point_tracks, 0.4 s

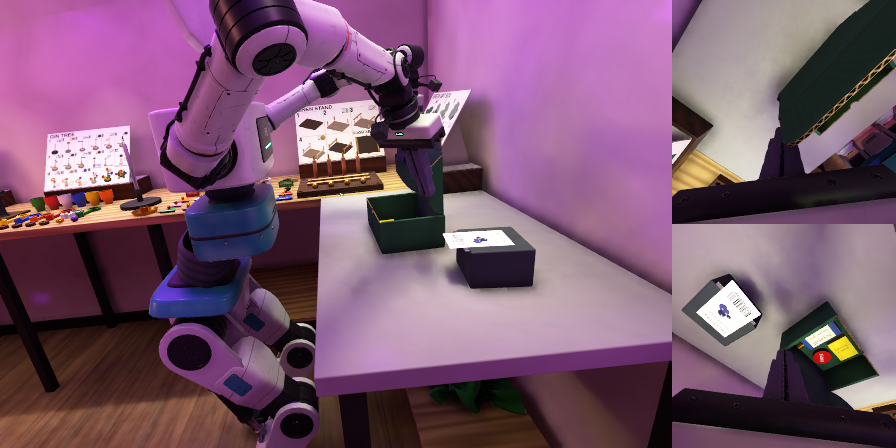R 196 -75 758, 41 73 55, -68 -16 72, 2. L 190 -193 1013, 1 92 40, -60 33 -73, 2. Base. Camera 1170, -10 -94 -32
0: (409.8, 140.2, 0.692)
1: (430.6, 188.5, 0.750)
2: (421.6, 187.6, 0.766)
10: (404.1, 112.5, 0.965)
11: (399.4, 156.6, 1.005)
12: (402.9, 155.2, 1.021)
base: (0.000, 0.000, 0.000)

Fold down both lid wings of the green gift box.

0: (388.1, 140.5, 0.755)
1: (415.0, 187.3, 0.785)
2: (412.1, 185.4, 0.804)
10: (401.1, 114.0, 0.948)
11: (399.3, 159.3, 0.978)
12: (398.0, 158.2, 0.997)
